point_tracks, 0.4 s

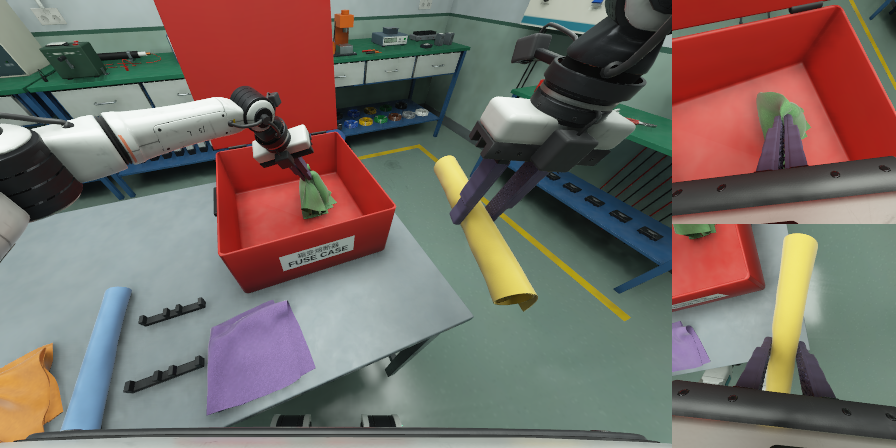R 218 -14 356, -7 61 79, 100 6 4, 38. L -87 -140 645, 24 25 94, 96 -23 -19, 3. Base. Head 0 48. Camera 1297, 0 -67 -74
0: (528.4, 148.4, 0.262)
1: (454.2, 213.2, 0.355)
2: (489.4, 215.3, 0.358)
10: (286.2, 151.3, 0.533)
11: (308.6, 173.2, 0.643)
12: (301.1, 175.4, 0.648)
base: (0.000, 0.000, 0.000)
head: (0.001, 0.838)

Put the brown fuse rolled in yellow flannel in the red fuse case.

0: (529.2, 147.7, 0.261)
1: (457.6, 213.1, 0.354)
2: (486.9, 214.8, 0.356)
10: (284.0, 152.4, 0.539)
11: (306.6, 174.3, 0.648)
12: (300.2, 176.2, 0.652)
